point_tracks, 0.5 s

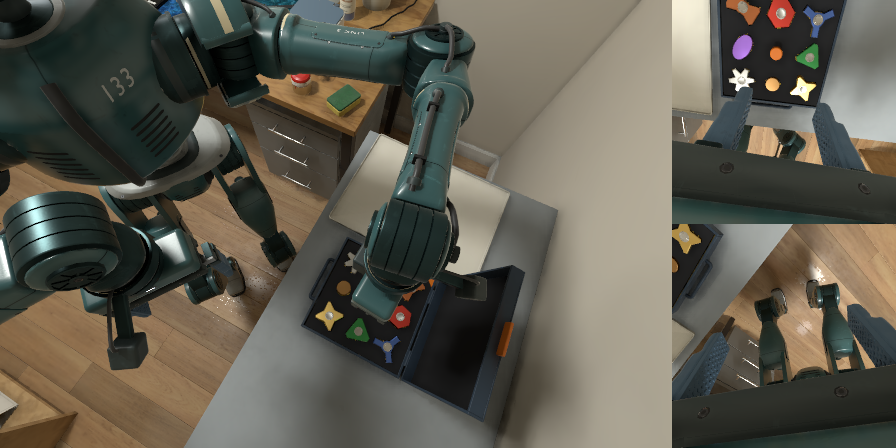R -212 90 433, -1 37 93, -88 43 -18, 110. L 69 96 462, 3 39 92, -53 79 -32, 57. Base. Camera 731, 1 -37 -93
0: (133.0, 266.7, 0.322)
1: (227.9, 265.8, 0.445)
2: (137.6, 309.5, 0.421)
10: (392.4, 265.8, 0.351)
11: (368.3, 309.6, 0.450)
12: (393.1, 265.6, 0.474)
base: (0.000, 0.000, 0.000)

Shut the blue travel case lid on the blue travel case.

0: (132.9, 266.5, 0.321)
1: (227.9, 265.7, 0.445)
2: (137.6, 309.5, 0.421)
10: (501.0, 289.9, 0.304)
11: (454.3, 336.4, 0.400)
12: (472.2, 283.3, 0.426)
